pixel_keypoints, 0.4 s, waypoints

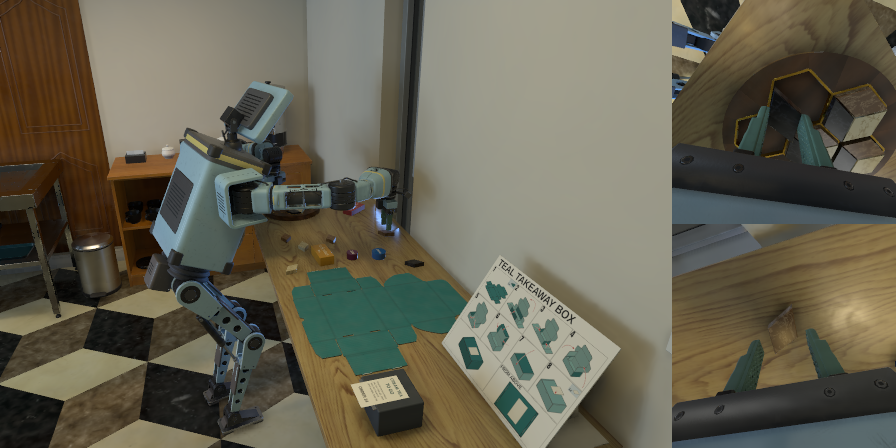R 210 3 2076, 0 92 40, 25 39 -89, 52. L -287 -120 2319, -1 91 40, 66 -30 69, 35. Base. Camera 880, 0 -92 -40

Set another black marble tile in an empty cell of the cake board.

R550466505546501505552512505 L437428502439464497436465507 B500500500
